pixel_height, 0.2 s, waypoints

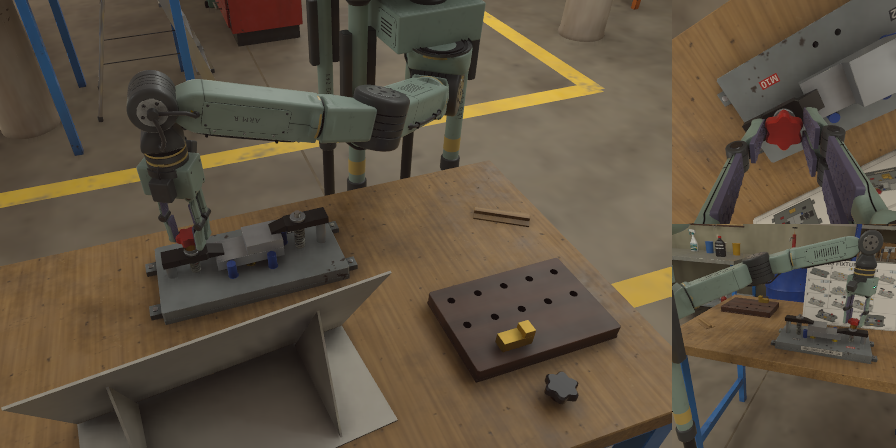R -267 613 710, 0 100 0, 99 0 -17, 40. Base. Camera 731, -2 65 76, 100 2 0

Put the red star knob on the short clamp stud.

R186232117500560500490 B500500500
